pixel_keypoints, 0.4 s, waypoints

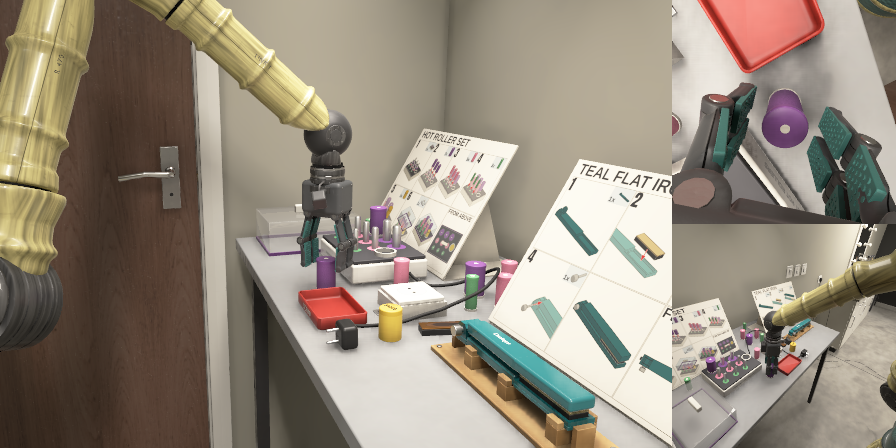R -17 64 1137, -1 97 23, -89 -11 45, 60. Camera 1240, 1 -97 -23

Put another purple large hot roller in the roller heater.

R490457499499554508481549492
